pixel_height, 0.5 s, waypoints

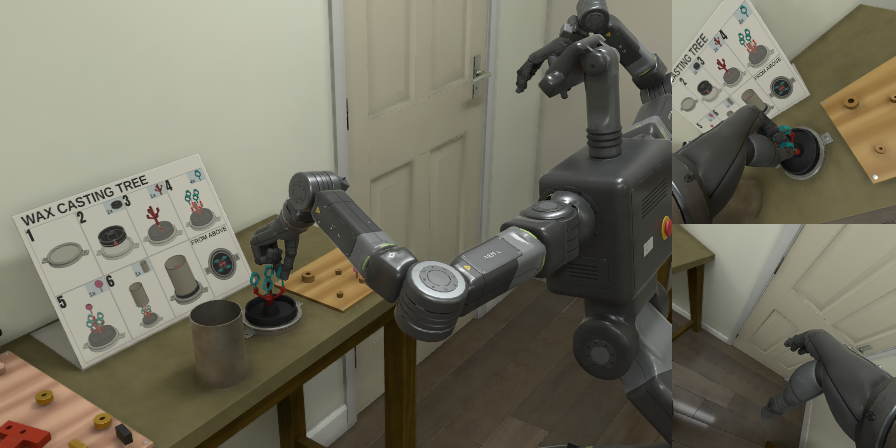R 493 506 1883, 0 100 0, -78 0 62, 96, tips 15 -12 123, 21 106 124, 4 106 125, -13 107 122, -28 104 102. L -130 690 1313, 0 100 0, 81 0 -59, 0, tips 15 -40 125, 16 -54 126, 6 -44 71, -10 -40 63, -21 -39 56. Base. Camera 787, -2 41 91, 100 4 0

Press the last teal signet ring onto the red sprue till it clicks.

R541090281 L281275089500500500500t500496499i501503499m500500500r500500500l501500500 B500500500
